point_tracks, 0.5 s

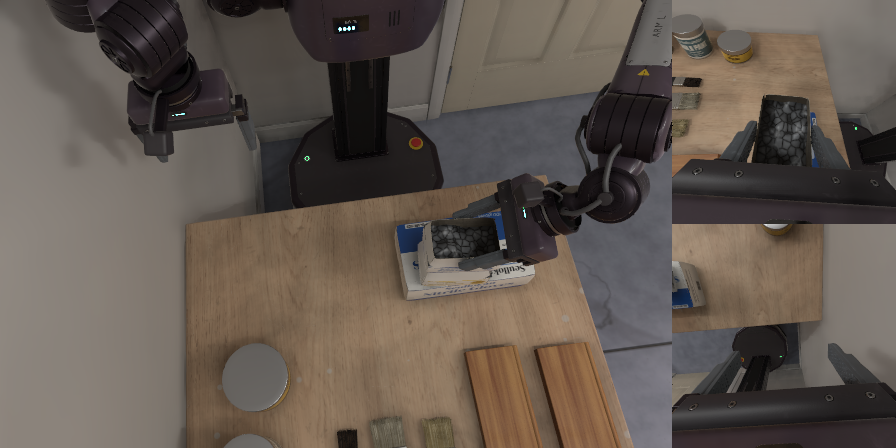R -174 -105 687, 6 39 92, -99 13 1, 110. L 190 23 749, -68 30 67, -2 -92 39, 67. Camera 1766, -7 -39 -92
0: (173.6, 88.5, 0.576)
1: (253.1, 138.2, 0.686)
2: (157.4, 151.4, 0.688)
10: (542.5, 213.0, 0.668)
11: (461.3, 211.7, 0.766)
12: (468.4, 267.0, 0.732)

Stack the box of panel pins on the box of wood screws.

0: (173.3, 88.1, 0.577)
1: (252.9, 137.9, 0.686)
2: (157.2, 151.2, 0.688)
10: (539.7, 216.6, 0.680)
11: (460.3, 217.8, 0.775)
12: (466.4, 266.1, 0.745)
